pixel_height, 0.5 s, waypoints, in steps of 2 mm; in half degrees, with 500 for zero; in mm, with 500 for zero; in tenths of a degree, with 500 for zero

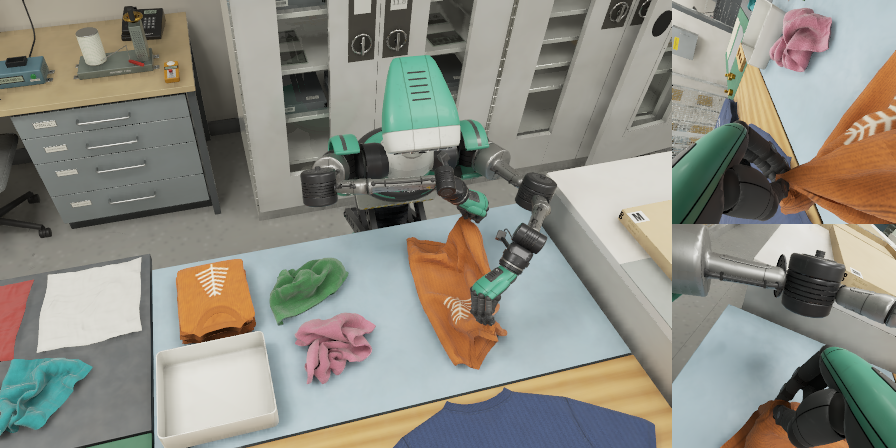R 372 1117 1130, -2 98 21, 100 0 8, 0, tips 14 44 122, 17 53 124, 6 45 63, -10 43 56, -22 42 51. L 367 1138 796, 11 90 -42, 97 0 25, 0, tips 10 -49 120, 18 -58 125, 2 -58 126, -12 -51 121, -28 -53 109. Base. Camera 2077, 0 71 70, 100 1 0

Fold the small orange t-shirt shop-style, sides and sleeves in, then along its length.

R456200496508492500500t506529483i506470482m500500500r500500500l500500500 L483315475497500499500t510474485i502520491m502512494r500499500l500500500
